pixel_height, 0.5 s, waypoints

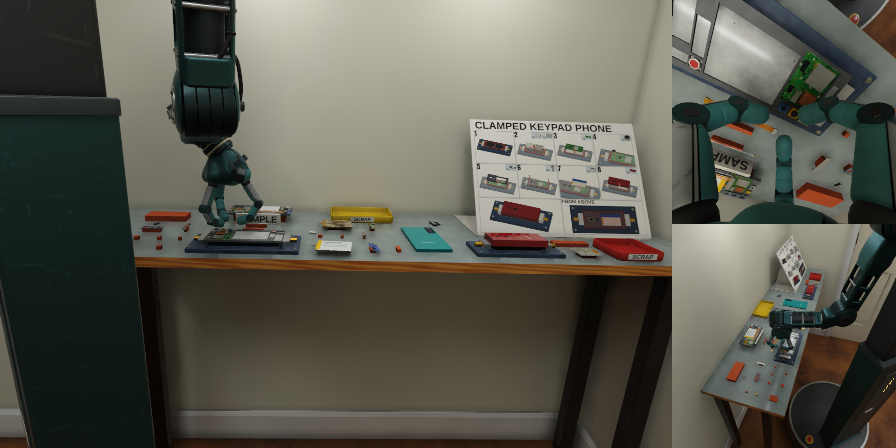R -224 260 878, 0 100 -1, -100 0 -2, 34, tips 0 -26 136, 22 12 136, -22 12 137. Base. Camera 296, 1 28 96, 100 -3 0

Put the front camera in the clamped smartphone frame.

R208221040500481500488t500507500i495497500m506496500 B500500500
